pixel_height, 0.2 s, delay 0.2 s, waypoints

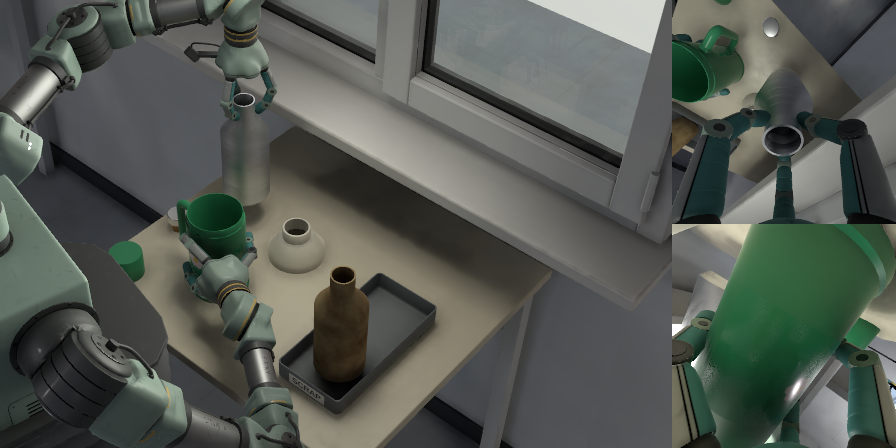R -206 1413 1412, -39 18 90, -92 1 -40, 102, tips 0 -83 143, 30 37 148, -31 34 146. L -141 1226 1601, 0 100 0, -51 0 86, 35, tips 0 24 146, 23 -13 146, -23 -13 146. Base. Camera 1509, 2 69 72, 100 -3 0

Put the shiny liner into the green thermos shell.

R204250092500499501485t497554504i499455494m521454485 L234065402500500500486t500481491i474513487m527515485 B500500500
